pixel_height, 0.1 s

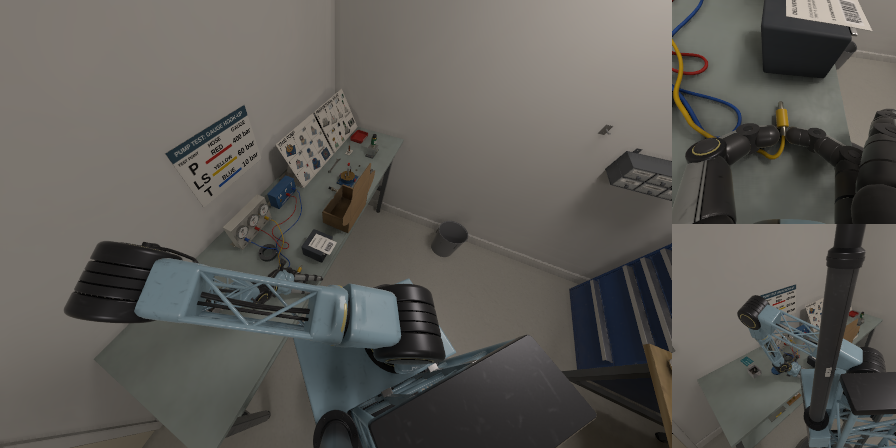R -179 979 446, 41 69 60, 87 -10 -48, 7, tips 0 -18 158, 30 120 161, 0 12 160, -30 122 160. Base. Camera 988, 0 80 60, 100 0 0

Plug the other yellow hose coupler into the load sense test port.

R297273008500500499493t500502500i500504496m500496500r500503497 B500500500
